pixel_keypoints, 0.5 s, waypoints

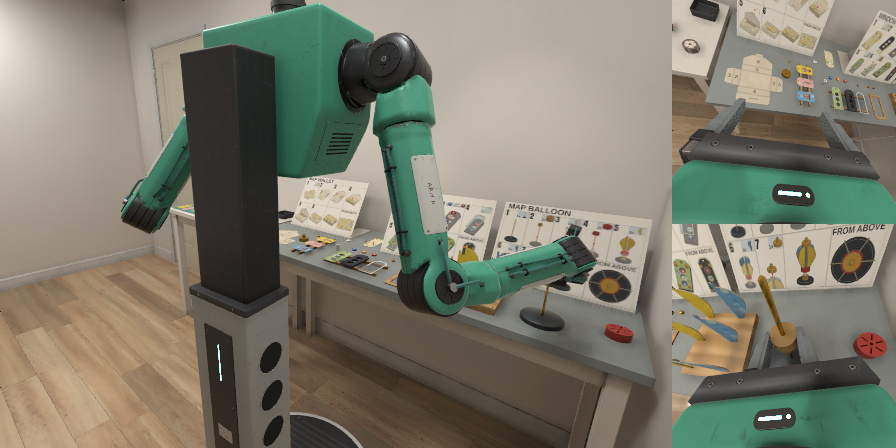R 587 148 909, 34 37 87, 90 14 -42, 35. L -425 -164 1345, 59 47 65, 73 4 -69, 110. Base. Camera 500, 2 -97 -26

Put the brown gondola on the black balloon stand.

R714613531696622525714627530 L370413500 B500500500
